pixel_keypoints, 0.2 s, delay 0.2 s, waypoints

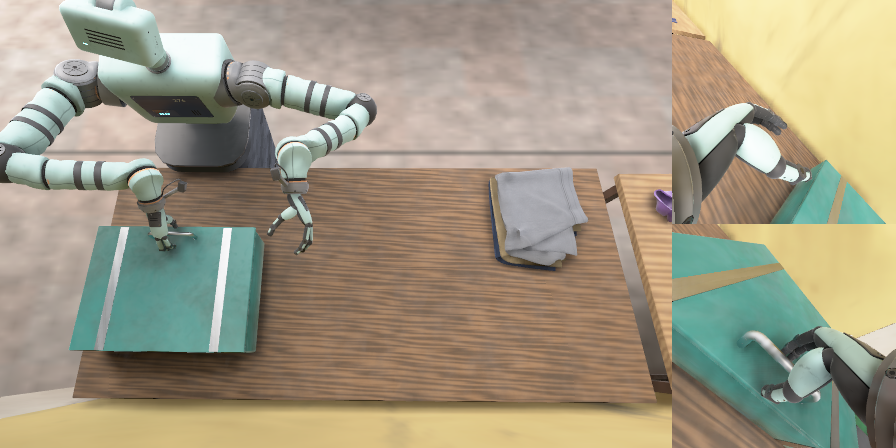R -462 33 1028, 1 33 95, -1 95 -33, 46, tips 13 10 104, 18 69 106, 3 68 105. L -121 41 859, -57 81 9, -82 -57 -5, 63, tips 13 -2 105, 18 -77 105, 3 -78 105. Base. Camera 1135, -1 -33 -94

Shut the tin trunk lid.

R310488463334485473330537461t500480499i500520499m501522500 L477462500433508499464541500t500500500i500500500m500500500 B500500500
